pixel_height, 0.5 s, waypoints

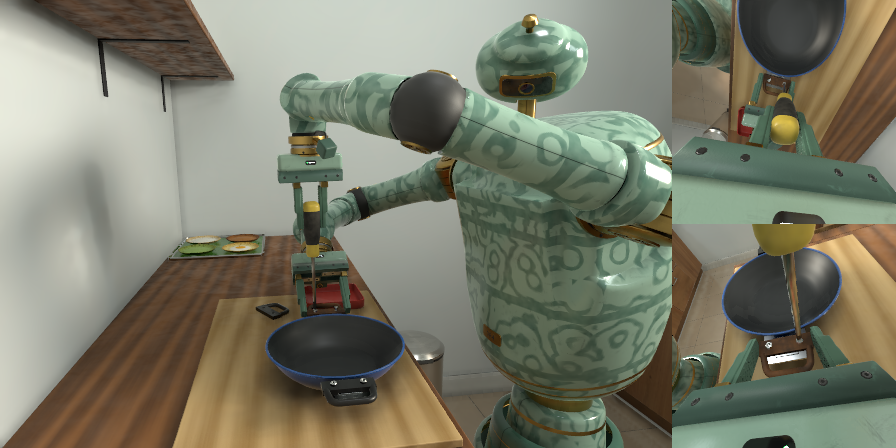R -24 314 786, 13 57 -81, -99 1 -16, 71. L -46 146 781, 1 100 2, -98 2 -17, 29. Base. Camera 384, 0 19 98, 100 1 0

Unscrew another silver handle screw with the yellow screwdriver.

R325306071500500500490 L313217243501609502471 B500500500
